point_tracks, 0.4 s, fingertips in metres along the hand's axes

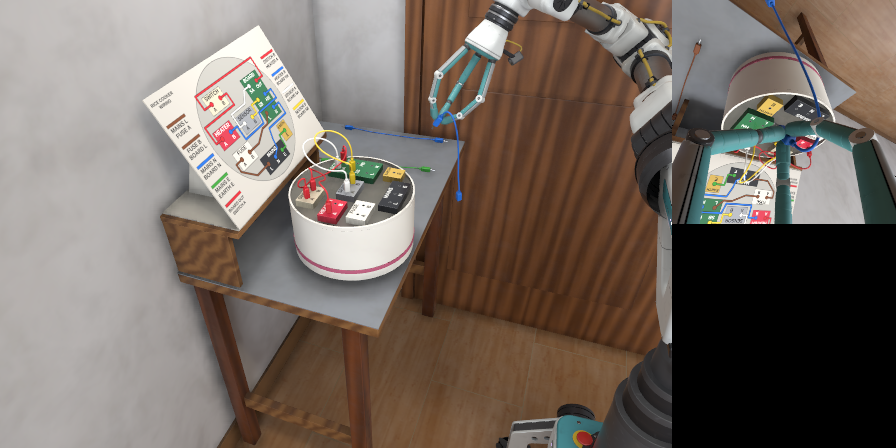R 219 -224 1111, -46 80 38, -22 31 -93, 5, tips 0 -5 197, 9 3 198, -10 5 198. Base. Camera 1553, -7 -79 -61
0: (472.0, 63.3, 1.066)
1: (440.2, 115.2, 1.123)
2: (439.8, 116.7, 1.100)
3 thumb: (0.000, -0.005, 0.197)
4 index: (0.009, 0.003, 0.198)
5 middle: (-0.010, 0.005, 0.198)
base: (0.000, 0.000, 0.000)

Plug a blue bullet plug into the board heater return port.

0: (455.7, 82.2, 0.990)
1: (428.8, 141.5, 1.035)
2: (425.5, 141.1, 1.015)
3 thumb: (0.000, -0.003, 0.196)
4 index: (-0.010, 0.000, 0.191)
5 middle: (0.008, 0.000, 0.191)
